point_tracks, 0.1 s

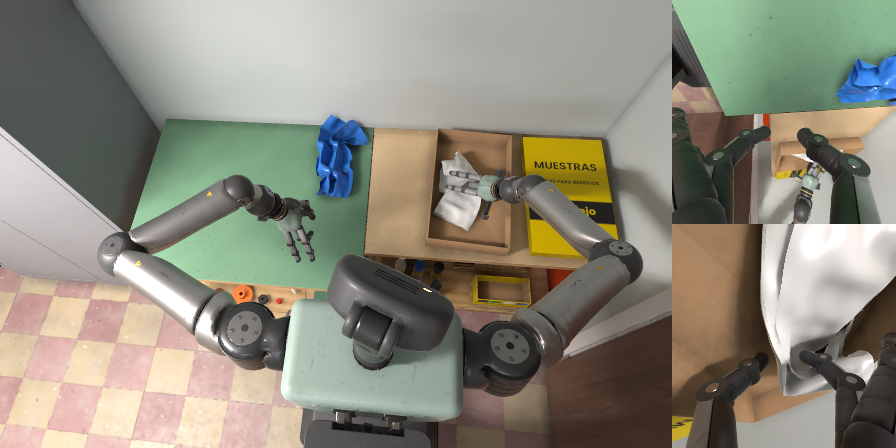R 462 -116 1474, -10 -10 99, -96 -24 -12, 34, tips 0 -27 145, 23 102 129, 0 25 147, -23 103 129. L -74 2 1309, 49 26 83, 9 -96 25, 30, tips 0 25 145, 23 -102 129, 0 -23 146, -23 -100 132. Base. Camera 2150, -6 -43 -90
0: (494.7, 188.0, 1.355)
1: (485.7, 189.3, 1.477)
2: (470.2, 185.1, 1.471)
3: (0.000, -0.027, 0.145)
4: (0.023, 0.102, 0.129)
5: (0.000, 0.025, 0.147)
6: (-0.023, 0.103, 0.129)
10: (285.0, 212.1, 1.210)
11: (310.2, 215.5, 1.316)
12: (308.5, 232.2, 1.303)
13: (0.000, 0.025, 0.145)
14: (0.023, -0.102, 0.129)
15: (0.000, -0.023, 0.146)
16: (-0.023, -0.100, 0.132)
base: (0.000, 0.000, 0.000)

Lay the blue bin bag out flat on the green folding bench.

0: (495.2, 188.6, 1.354)
1: (486.2, 189.8, 1.477)
2: (470.7, 185.6, 1.470)
5: (0.000, 0.026, 0.147)
6: (-0.023, 0.102, 0.129)
10: (284.9, 212.2, 1.210)
11: (310.2, 215.5, 1.316)
12: (308.5, 232.2, 1.303)
16: (-0.023, -0.103, 0.128)
